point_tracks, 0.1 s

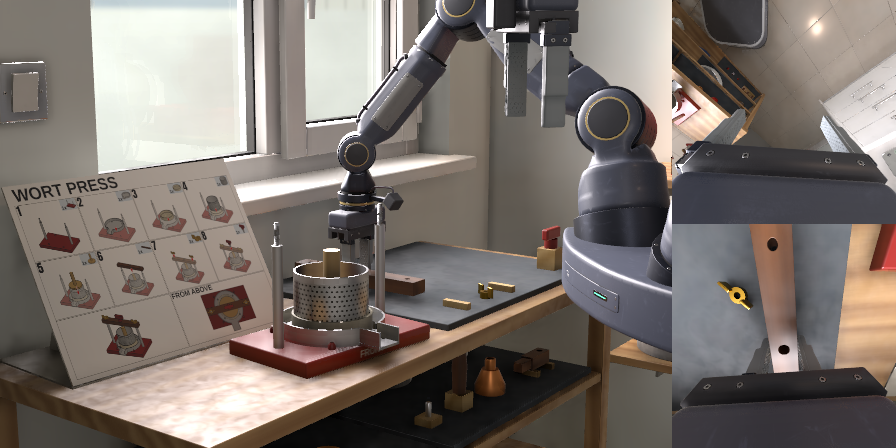R 39 91 1935, 1 98 19, -63 15 -76, 36. L 191 -111 1036, 1 98 19, 12 18 -98, 110. Base. Camera 490, -1 -98 -18
0: (356.2, 208.2, 1.912)
1: (365.9, 270.7, 1.956)
2: (347.0, 276.5, 1.913)
10: (535.5, -18.6, 1.013)
11: (553.9, 113.8, 0.972)
12: (513.4, 103.3, 1.099)
base: (0.000, 0.000, 0.000)

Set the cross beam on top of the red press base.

0: (362.0, 188.5, 1.894)
1: (369.8, 252.5, 1.934)
2: (354.7, 257.0, 1.898)
10: (536.0, -18.7, 1.013)
11: (554.1, 113.8, 0.972)
12: (513.6, 103.2, 1.099)
